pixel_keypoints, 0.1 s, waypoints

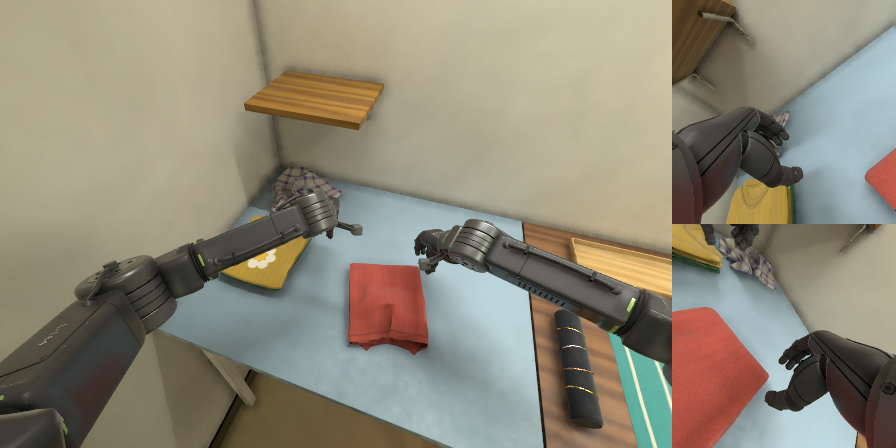R 201 84 689, 0 67 74, -17 -73 66, 40, tips 12 13 104, 17 65 105, 3 66 105, -11 66 102, -23 68 92. L -10 4 725, 3 56 83, -13 82 -55, 40, tips 12 -13 104, 18 -66 105, 3 -66 105, -10 -66 102, -23 -68 92. Base. Camera 646, 0 -69 -72

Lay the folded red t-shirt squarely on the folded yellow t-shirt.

R601500503592566506584538499t501500500i500500500m499501500r500501500l500501500 L493453500493515503497488497t500500500m500500500r500500500l500500500 B500500500
